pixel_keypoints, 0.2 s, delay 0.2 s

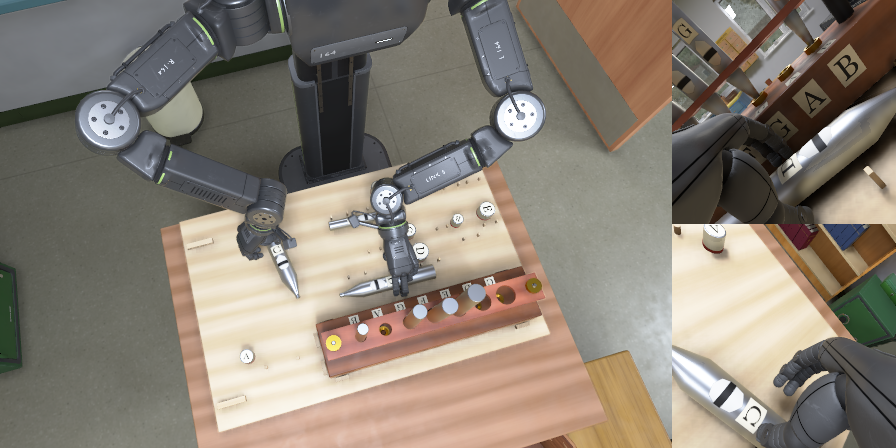R -150 51 1104, 30 18 94, -85 49 18, 35, tips 13 15 105, 20 63 106, 6 63 105, -8 34 55, -18 33 50. L 131 125 1120, 9 60 79, -23 -76 61, 47, tips 12 -10 104, 20 -69 106, 6 -70 105, -8 -33 55, -18 -32 50. Base. Camera 1133, -1 -33 -94

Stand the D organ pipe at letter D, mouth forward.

R405520500t500500500i500500500r500500500l500500500 L558537502554567499561599504t501495500i500505500m500505500r500500500l500500500 B500500500
